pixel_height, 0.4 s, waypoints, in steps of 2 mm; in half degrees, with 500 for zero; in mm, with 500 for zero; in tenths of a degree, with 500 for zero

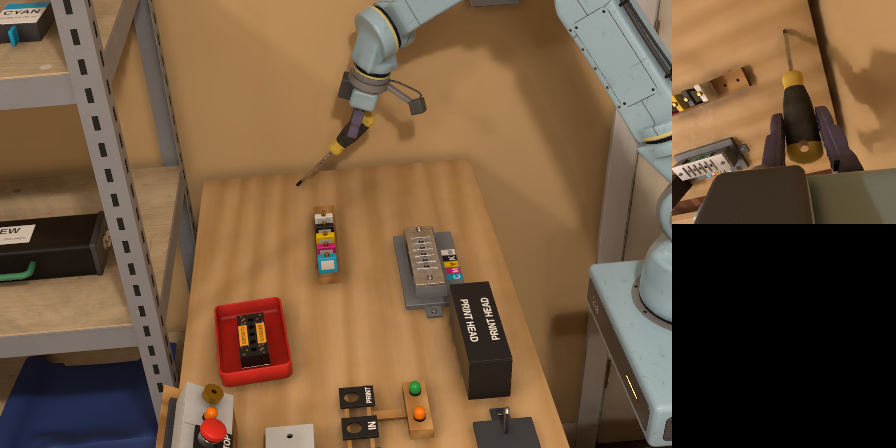R -19 767 1384, -31 95 4, 9 -1 100, 32. Base. Camera 1755, -4 57 82, 100 7 0

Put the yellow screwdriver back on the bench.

R377155467498500480494 B500500500
